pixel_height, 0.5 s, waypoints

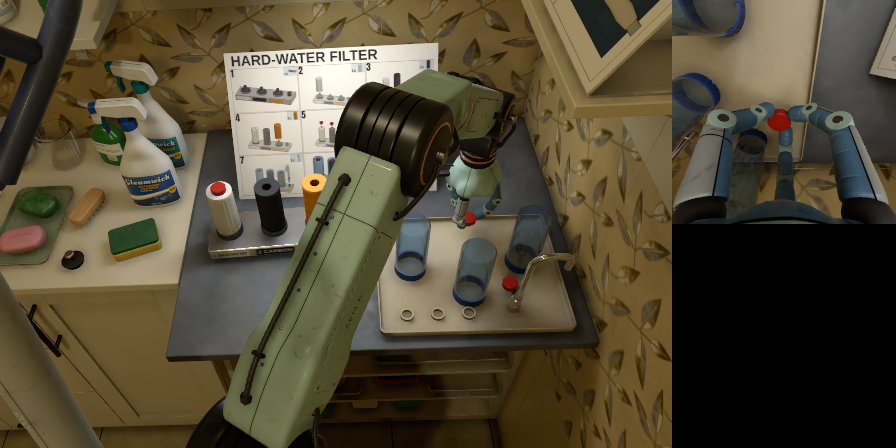R 211 839 713, 1 100 0, 49 -1 87, 22, tips 0 -21 146, 12 7 144, -17 13 146. Base. Camera 910, -3 77 64, 100 4 0

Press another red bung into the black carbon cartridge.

R416182139500500500485t500512496i496497498m510486494 B500500500
